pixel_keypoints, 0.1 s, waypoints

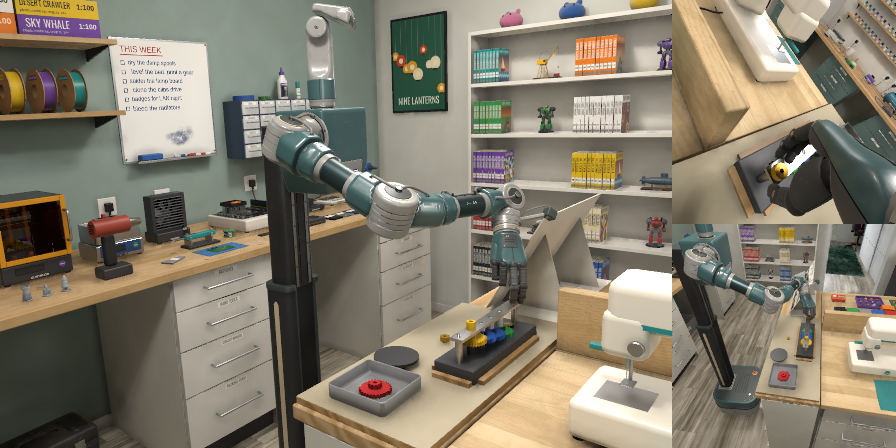R 405 159 1282, 3 98 20, -17 21 -96, 34, tips 15 22 124, 24 70 126, 6 72 125, -10 41 61, -22 40 55. Base. Camera 550, -5 -98 -20

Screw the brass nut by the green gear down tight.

R679522498672594496683604501t500500500i500500500m500501500r500500503l500500503 B500500500
